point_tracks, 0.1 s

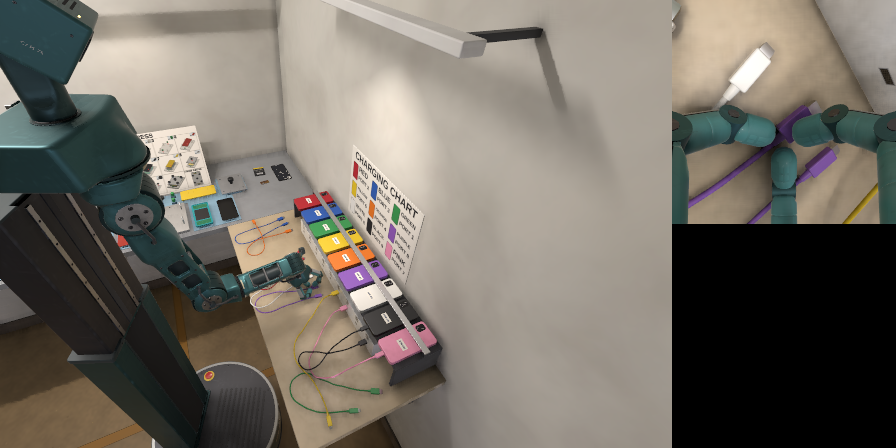R -91 240 1246, 40 58 71, 71 30 -64, 15, tips 0 -16 136, 14 8 136, -14 8 136. Base. Camera 1016, 3 -74 -67
0: (295.5, 271.5, 1.161)
1: (307.9, 284.6, 1.258)
2: (314.1, 288.5, 1.235)
3: (0.000, -0.016, 0.136)
4: (0.014, 0.008, 0.136)
5: (-0.014, 0.008, 0.136)
base: (0.000, 0.000, 0.000)

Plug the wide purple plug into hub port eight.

0: (295.9, 271.6, 1.161)
1: (308.5, 284.8, 1.257)
2: (314.1, 288.4, 1.236)
3: (0.000, -0.013, 0.136)
4: (0.011, 0.007, 0.136)
5: (-0.011, 0.007, 0.136)
